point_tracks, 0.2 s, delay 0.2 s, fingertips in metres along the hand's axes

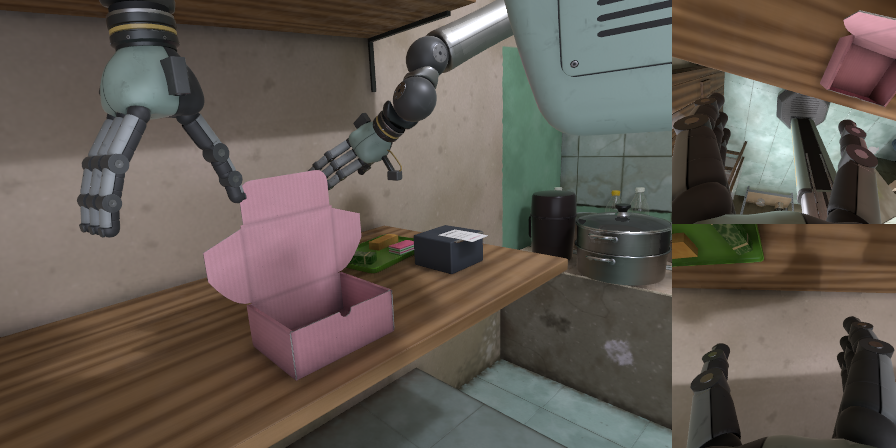R 13 -109 880, -55 49 68, -67 24 -71, 126, tips 0 -75 145, 23 74 147, 0 74 147, -23 74 147. L -166 -23 416, 9 97 22, 65 -23 73, 126, tips 0 76 145, 23 -74 147, 0 -74 147, -23 -74 147. Base. Camera 332, -9 -97 -22
0: (374.8, 138.4, 0.798)
1: (361.8, 168.3, 0.931)
2: (317.7, 178.6, 0.828)
3 thumb: (0.000, -0.075, 0.145)
4 index: (0.023, 0.074, 0.147)
5 middle: (0.000, 0.074, 0.147)
6 ring: (-0.023, 0.074, 0.147)
10: (151.5, 78.4, 0.389)
11: (232.9, 188.9, 0.469)
12: (97.8, 216.0, 0.363)
13 thumb: (0.000, 0.076, 0.145)
14 index: (0.023, -0.074, 0.147)
15 middle: (0.000, -0.074, 0.147)
16 ring: (-0.023, -0.074, 0.147)
base: (0.000, 0.000, 0.000)

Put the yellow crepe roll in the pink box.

0: (373.6, 145.1, 0.832)
1: (369.7, 180.6, 0.953)
2: (325.6, 183.6, 0.885)
3 thumb: (0.000, -0.061, 0.145)
4 index: (0.023, 0.059, 0.147)
5 middle: (0.000, 0.059, 0.147)
6 ring: (-0.023, 0.059, 0.147)
10: (149.5, 79.4, 0.389)
11: (223.5, 191.3, 0.461)
12: (108.7, 214.6, 0.370)
13 thumb: (0.000, 0.061, 0.145)
14 index: (0.023, -0.059, 0.147)
15 middle: (0.000, -0.059, 0.147)
16 ring: (-0.023, -0.059, 0.147)
